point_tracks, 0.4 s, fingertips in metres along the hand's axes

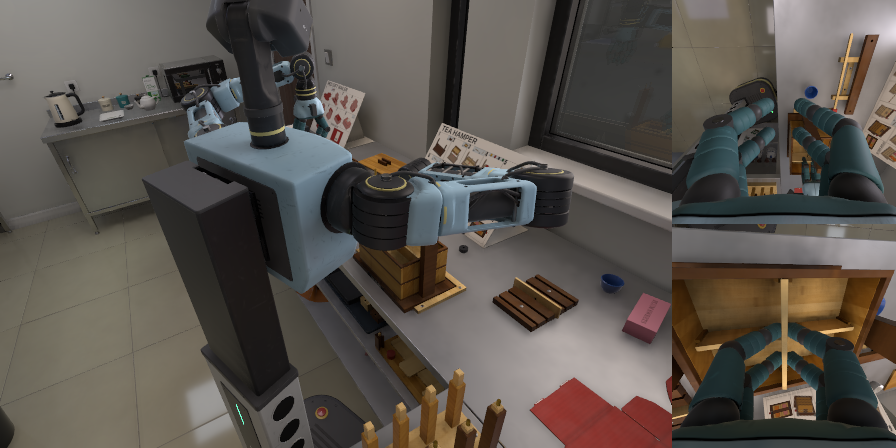R 182 37 1045, -2 69 73, -47 -65 60, 0, tips 18 -7 130, 19 8 130, -19 8 130, -19 -7 130. L -72 -251 1152, 9 83 54, 89 -31 33, 20, tips 19 18 131, 19 -18 131, -19 -18 131, -19 18 131. Base. Camera 753, -9 -84 -54
0: (407.7, 205.0, 0.958)
1: (402.8, 238.7, 1.039)
2: (398.7, 233.8, 1.051)
3 thumb: (0.018, -0.007, 0.130)
4 index: (0.019, 0.008, 0.130)
5 middle: (-0.019, 0.008, 0.130)
6 ring: (-0.019, -0.007, 0.130)
10: (306.4, 101.4, 1.086)
11: (317.4, 139.5, 1.158)
12: (305.5, 142.6, 1.145)
13 thumb: (0.019, 0.018, 0.131)
14 index: (0.019, -0.018, 0.131)
15 middle: (-0.019, -0.018, 0.131)
16 ring: (-0.019, 0.018, 0.131)
base: (0.000, 0.000, 0.000)

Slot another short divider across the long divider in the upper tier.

0: (402.8, 201.3, 0.973)
1: (401.8, 238.0, 1.043)
2: (397.6, 233.9, 1.057)
3 thumb: (0.018, 0.016, 0.117)
4 index: (0.019, -0.029, 0.101)
5 middle: (-0.019, -0.029, 0.100)
6 ring: (-0.019, 0.030, 0.101)
10: (306.3, 101.5, 1.087)
11: (317.3, 139.6, 1.159)
12: (305.4, 142.7, 1.146)
